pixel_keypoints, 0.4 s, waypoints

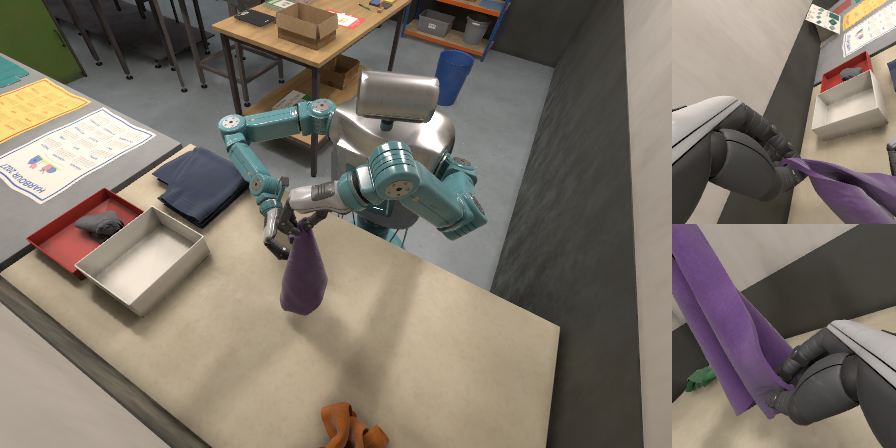R -103 74 846, 78 62 0, -51 65 -56, 0, tips 16 42 123, 22 56 125, 4 54 124. L -69 6 609, -29 59 75, 96 15 25, 0, tips 18 -42 123, 23 -56 125, 5 -52 122. Base. Camera 1684, 7 -61 -79

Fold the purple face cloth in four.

R421476482456518496452525496t502519492i498485494m500494498 L490437515480502512470501510t499482492i497513495m500501500 B500500500
